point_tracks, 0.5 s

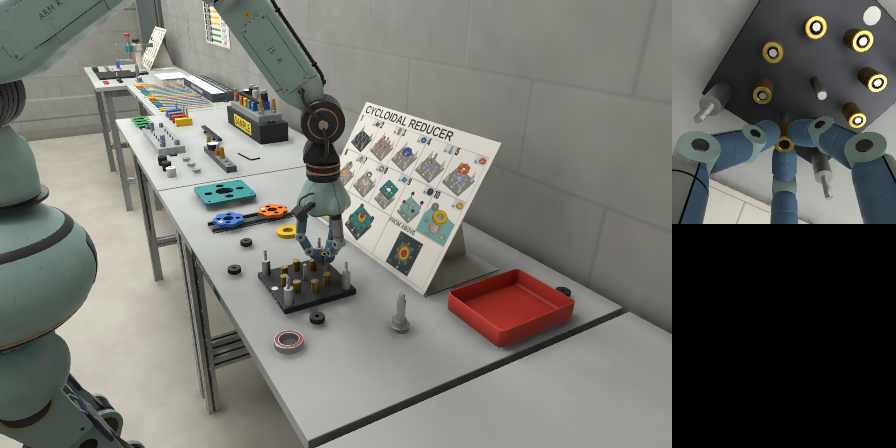R -21 55 942, 1 91 41, -58 -33 75, 8, tips 0 -12 146, 11 6 146, -10 6 146. Base. Camera 1305, 0 -91 -42
0: (322.7, 192.0, 0.892)
1: (328.1, 255.3, 0.931)
2: (319.6, 249.5, 0.952)
3: (0.000, -0.012, 0.146)
4: (0.011, 0.006, 0.146)
5: (-0.010, 0.006, 0.146)
base: (0.000, 0.000, 0.000)

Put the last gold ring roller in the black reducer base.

0: (323.4, 204.6, 0.904)
1: (327.5, 265.7, 0.945)
2: (321.5, 261.5, 0.960)
3: (0.000, -0.003, 0.141)
4: (-0.002, 0.000, 0.139)
5: (0.002, -0.001, 0.139)
